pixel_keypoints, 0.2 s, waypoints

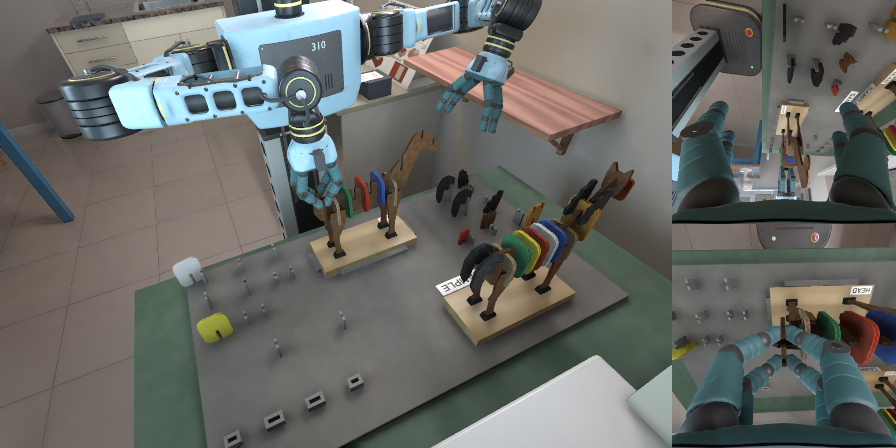R -33 -54 678, 11 72 68, 92 -34 22, 0, tips 19 -8 130, 19 6 131, -19 7 131, -19 -7 131. L 301 -251 801, -29 83 47, 53 55 -65, 112, tips 19 66 131, 19 -66 131, -19 -66 131, -19 66 131. Base. Camera 1419, -7 -73 -68

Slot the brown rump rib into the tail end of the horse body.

R474380505479462505487457505t500527482i500458460m500458462r500542462 L654257500 B500500500
